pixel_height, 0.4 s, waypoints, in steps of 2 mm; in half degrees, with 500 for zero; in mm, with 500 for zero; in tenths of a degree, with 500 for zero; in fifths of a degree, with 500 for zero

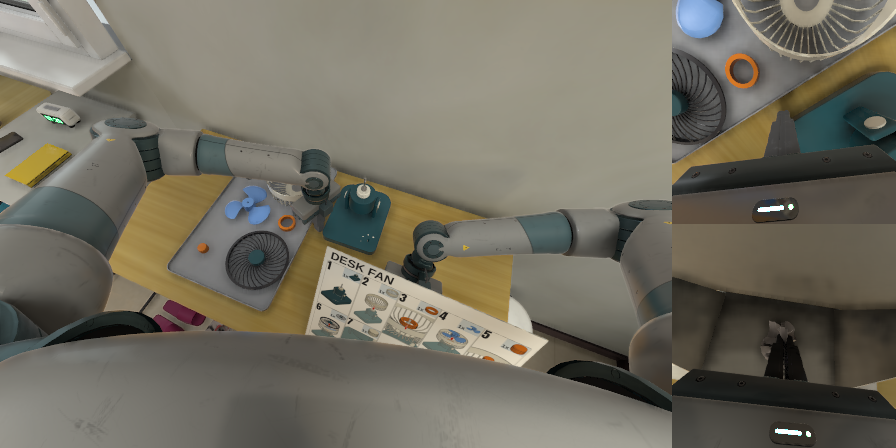R 136 702 100, -25 81 -54, -91 0 42, 4. L -51 700 387, -2 100 1, 71 1 70, 0. Base. Head 6 60. Camera 1510, 0 87 49, 100 0 0

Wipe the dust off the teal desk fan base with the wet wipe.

R389326404500500500496 L322228405499501498500 B500500501 E498498
